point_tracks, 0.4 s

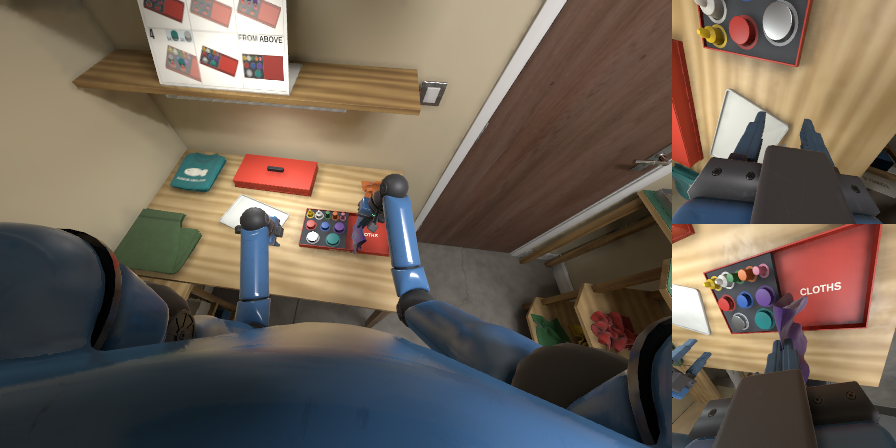R 91 -1 803, -31 44 84, 94 27 20, 3. L -226 48 858, 3 26 96, -13 96 -26, 51. Base. Camera 866, 0 -51 -86
0: (375.9, 205.6, 0.702)
1: (357.4, 221.7, 0.801)
2: (363.4, 223.5, 0.806)
10: (265.7, 228.0, 0.742)
11: (274.2, 244.7, 0.849)
12: (277.9, 226.7, 0.867)
base: (0.000, 0.000, 0.000)

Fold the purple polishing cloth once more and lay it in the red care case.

0: (376.0, 205.6, 0.702)
1: (358.0, 221.9, 0.801)
2: (363.2, 223.4, 0.805)
10: (265.9, 228.0, 0.742)
11: (274.3, 244.7, 0.849)
12: (278.0, 226.7, 0.867)
base: (0.011, 0.000, 0.000)
